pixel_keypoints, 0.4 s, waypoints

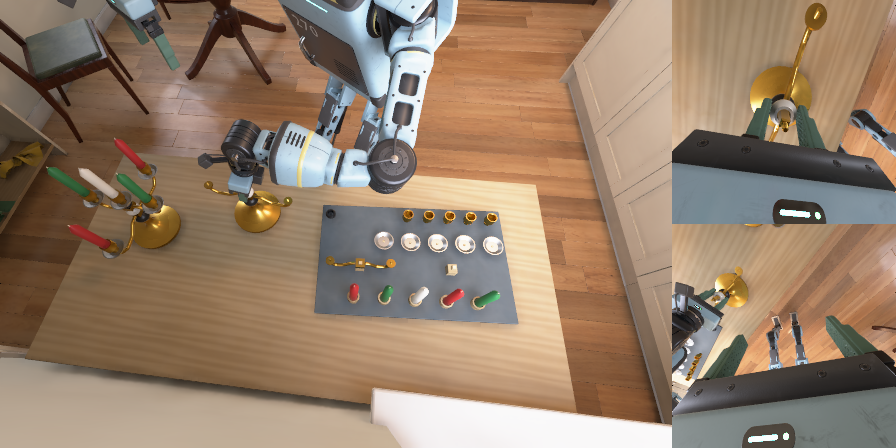R -381 -371 659, 3 42 91, -72 -62 31, 110. L -243 -89 832, -23 39 89, 14 -90 42, 35. Base. Camera 837, -3 -42 -91

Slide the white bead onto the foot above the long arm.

R285148500 L408412501413433505406466497 B500500500
